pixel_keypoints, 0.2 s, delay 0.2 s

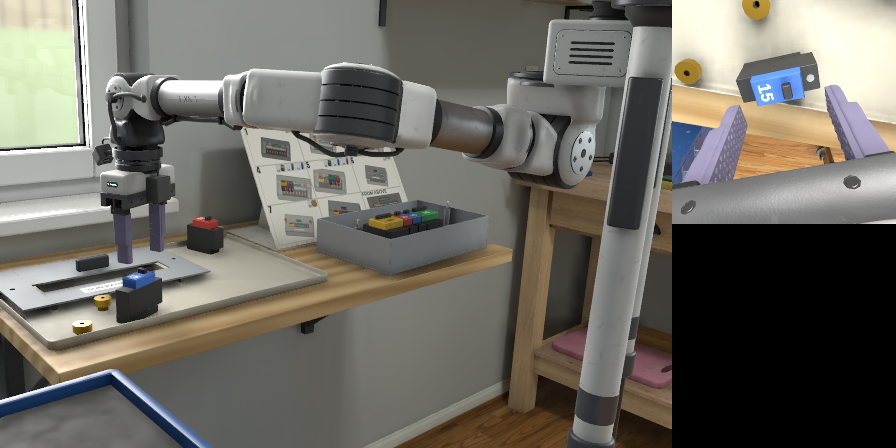R -289 37 1030, -3 97 24, 40 -21 89, 62. Base. Camera 407, 4 -97 -24

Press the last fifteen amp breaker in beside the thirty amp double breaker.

R301418500285547499321527499 B500500500
